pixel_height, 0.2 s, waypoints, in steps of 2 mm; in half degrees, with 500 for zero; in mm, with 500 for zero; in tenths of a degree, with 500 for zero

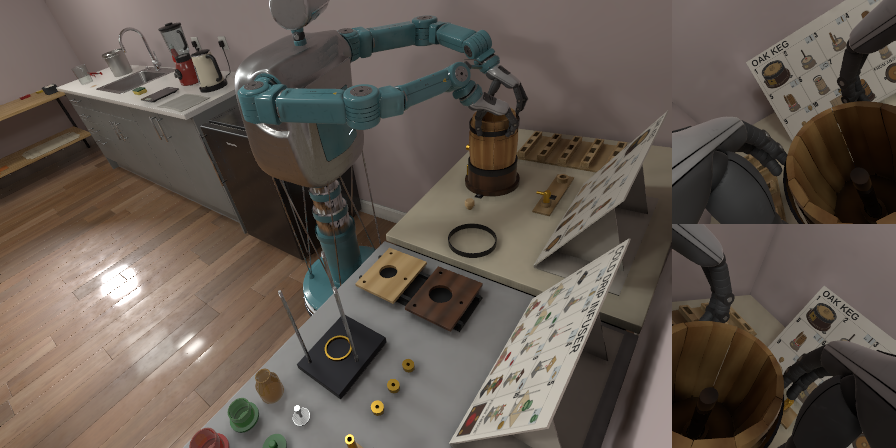R 362 588 1105, 8 98 18, 91 0 -41, 65, tips 9 6 124, 23 88 125, 6 85 125. L 427 582 1221, -11 98 -17, -83 0 55, 64, tips 8 -6 123, 22 -87 125, 7 -84 125. Base. Camera 1575, -13 60 79, 98 21 0

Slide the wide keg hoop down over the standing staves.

R494128494502499500487t506504500i501499500m500501500 L502112494500501501498t507499500i502502500m500500500 B500500500
